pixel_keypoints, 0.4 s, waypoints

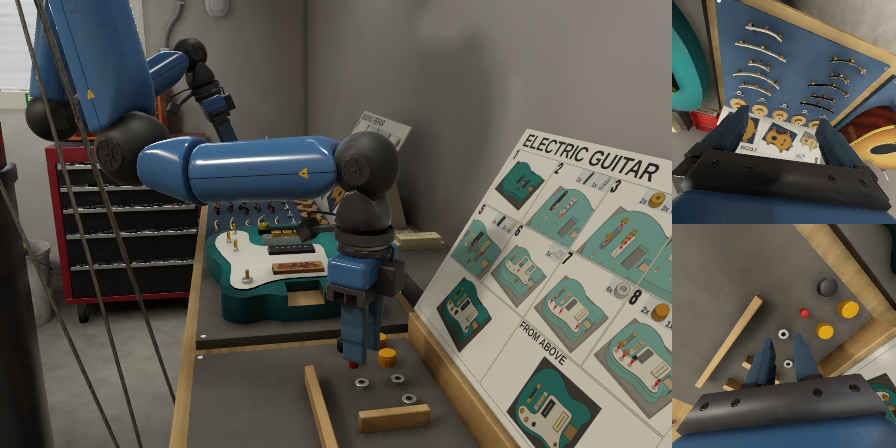R 32 149 676, -1 96 28, 48 -24 84, 27. L -250 -187 1315, 34 86 38, -33 -27 91, 94. Base. Camera 1260, 1 -96 -28

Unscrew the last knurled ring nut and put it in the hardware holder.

R496463542477602559512596521 L374312500 B500500500
